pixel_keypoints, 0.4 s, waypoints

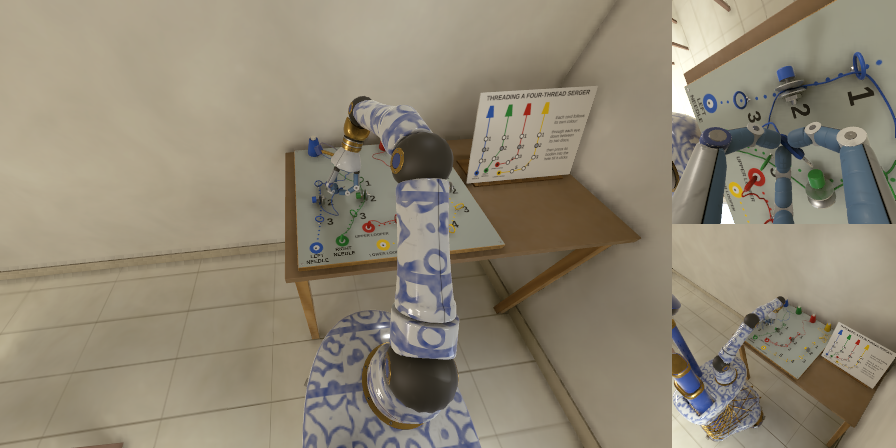R 2 -100 783, -27 79 54, 62 -29 73, 10, tips 0 -13 131, 12 6 132, -11 6 132. Base. Head -6 51. Camera 1386, 0 -62 -78

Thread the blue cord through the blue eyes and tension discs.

R507397556498450551501447543t500500500i499500499m502500500 B500500500 E501500
